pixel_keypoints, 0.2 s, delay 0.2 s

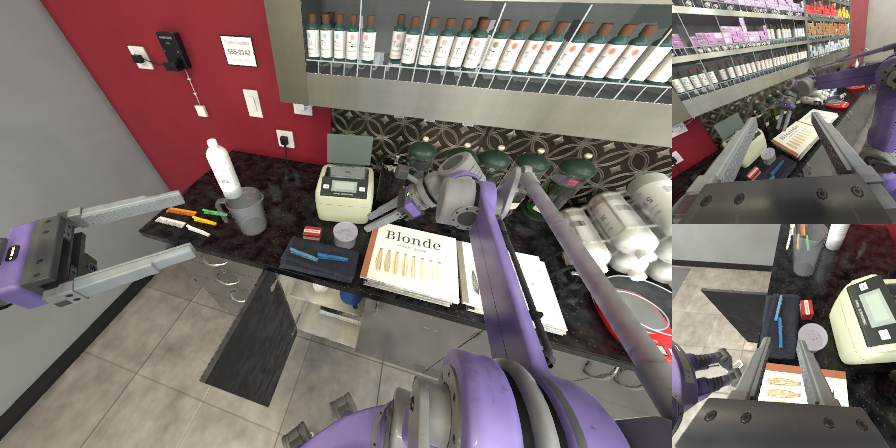R 93 -7 614, -68 39 62, 26 -67 70, 38. L -194 0 278, 87 -31 38, 48 72 -50, 80. Camera 1573, 0 -68 -74

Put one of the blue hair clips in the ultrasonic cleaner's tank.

R541490601509529595511507587 L208553500
